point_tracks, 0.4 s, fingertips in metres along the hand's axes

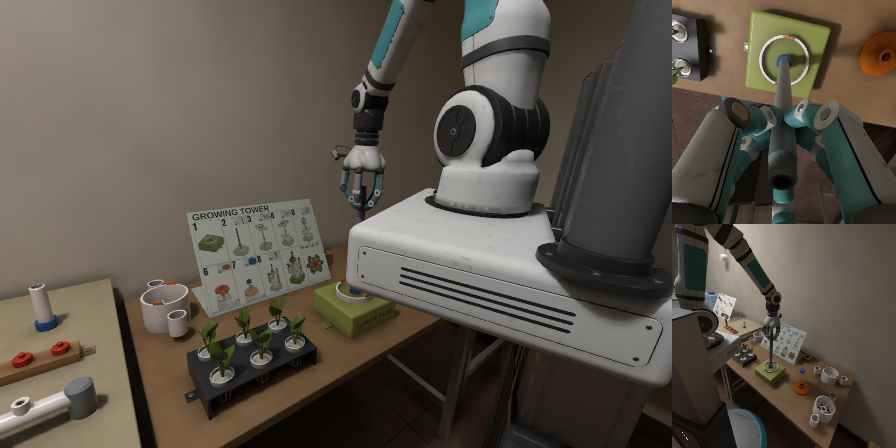R 67 -52 792, -5 95 29, 100 7 -5, 15, tips 0 -16 146, 14 -5 146, 9 12 146, -10 13 146, -16 -5 146. Base. Camera 1254, 5 -95 -30
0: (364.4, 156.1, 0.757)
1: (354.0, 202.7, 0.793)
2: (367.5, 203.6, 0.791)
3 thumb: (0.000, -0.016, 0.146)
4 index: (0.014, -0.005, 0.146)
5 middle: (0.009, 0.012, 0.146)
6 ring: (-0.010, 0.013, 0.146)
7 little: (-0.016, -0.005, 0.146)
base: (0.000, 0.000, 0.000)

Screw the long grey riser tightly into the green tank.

0: (364.7, 156.0, 0.756)
1: (358.0, 202.2, 0.799)
2: (363.9, 203.8, 0.785)
3 thumb: (0.000, -0.006, 0.141)
4 index: (0.001, 0.002, 0.138)
5 middle: (-0.002, 0.002, 0.138)
6 ring: (-0.003, 0.000, 0.138)
7 little: (-0.001, -0.002, 0.139)
